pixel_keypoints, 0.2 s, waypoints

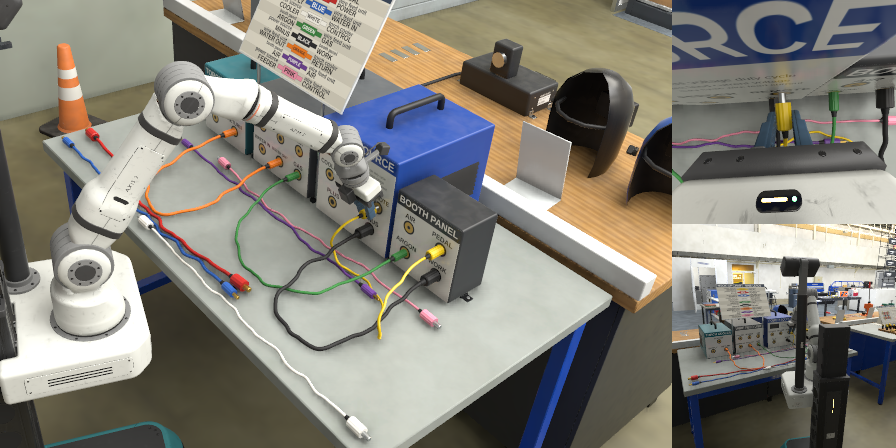R 71 -31 1794, 23 60 77, 66 48 -57, 21. Base. Camera 1162, 7 -81 -59

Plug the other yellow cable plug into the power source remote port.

R519429501527475498533481504 B500500500
